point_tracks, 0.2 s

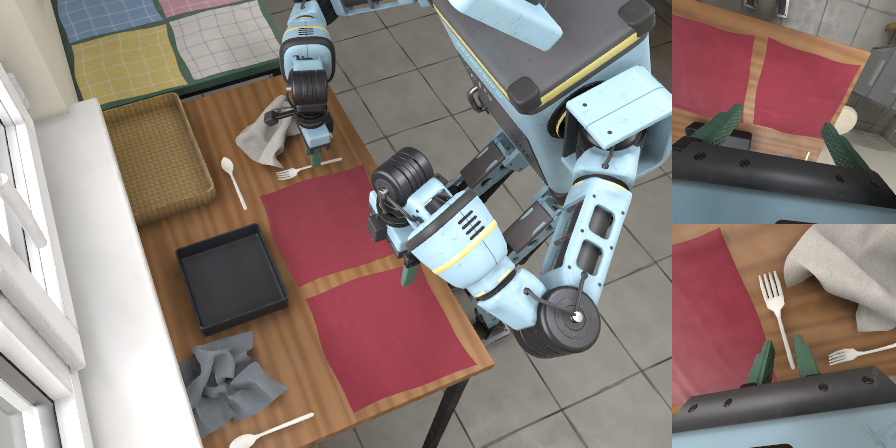R -52 -154 1447, 0 57 82, -35 -77 54, 28. L 97 49 1116, 0 56 83, 40 76 -52, 110. Base. Camera 1148, 0 -56 -83
0: (310.2, 117.7, 1.349)
1: (315.5, 162.7, 1.435)
2: (308.6, 147.6, 1.460)
10: (396.4, 211.1, 1.017)
11: (407.8, 280.9, 1.083)
12: (374.8, 222.8, 1.150)
base: (0.000, 0.000, 0.000)

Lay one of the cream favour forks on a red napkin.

0: (309.8, 122.0, 1.358)
1: (314.9, 165.8, 1.445)
2: (308.6, 152.0, 1.468)
10: (396.4, 211.1, 1.017)
11: (407.8, 280.9, 1.083)
12: (374.7, 222.8, 1.150)
